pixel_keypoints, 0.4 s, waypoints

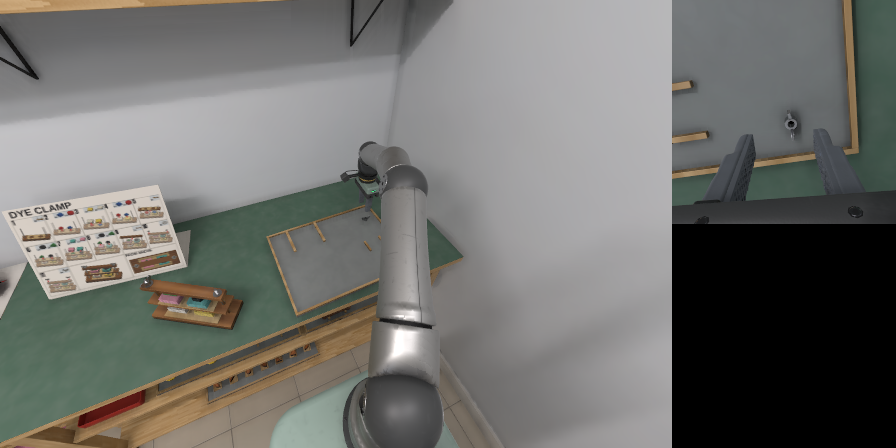R 112 -78 1030, 0 71 71, -36 -66 66, 47. Base. Camera 1550, 0 -70 -72

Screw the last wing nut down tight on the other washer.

R536436526537479526529465524
